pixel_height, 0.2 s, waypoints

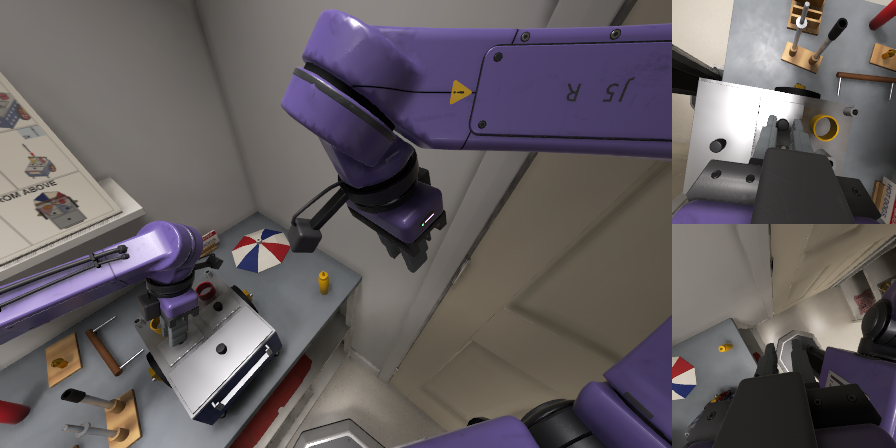R 94 232 192, 40 91 11, 56 -15 -81, 23. L -328 473 182, -25 91 -32, -79 0 62, 22. Base. Head -12 43. Camera 654, 0 68 73, 100 0 0

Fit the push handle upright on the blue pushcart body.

R406252423 L161319237500500500500
